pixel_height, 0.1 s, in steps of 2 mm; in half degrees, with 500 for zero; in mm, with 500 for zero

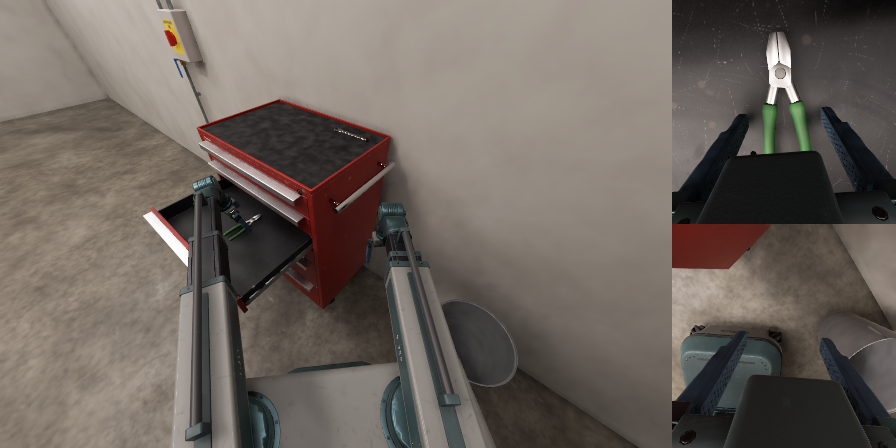R 166 701 486, 1 100 1, 100 -1 9, 80. L -396 694 654, 16 97 19, 77 0 -64, 80. Camera 1377, 0 73 69, 100 0 0

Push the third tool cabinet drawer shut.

R379257338 L242224343504500497500
